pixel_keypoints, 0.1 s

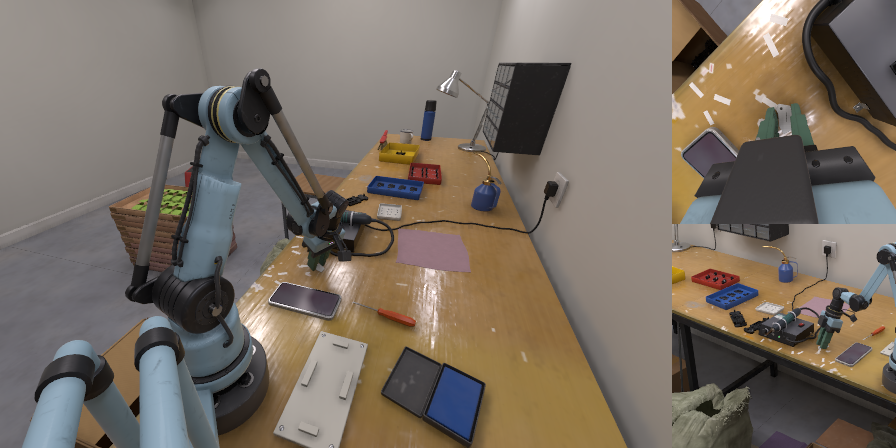R -53 104 791, -23 70 68, 74 -33 59, 21. Camera 493, 0 -87 -49

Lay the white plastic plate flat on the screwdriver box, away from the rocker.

R489504491475553495485546489
